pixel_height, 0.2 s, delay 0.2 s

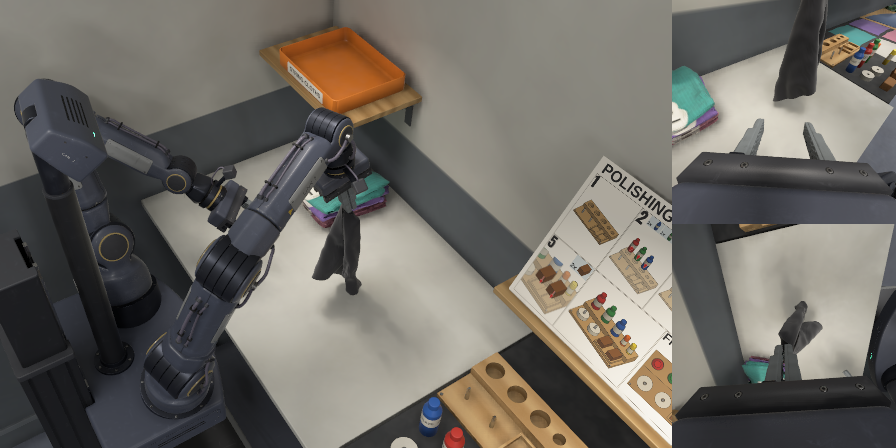R 57 1046 1078, 20 97 13, -81 24 -54, 2. L -135 1214 1166, 80 58 -15, -19 1 -98, 56. Base. Camera 1404, 2 72 70, 100 -3 0

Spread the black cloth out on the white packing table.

R348203358500500500503 L265231191499495500500 B500500500
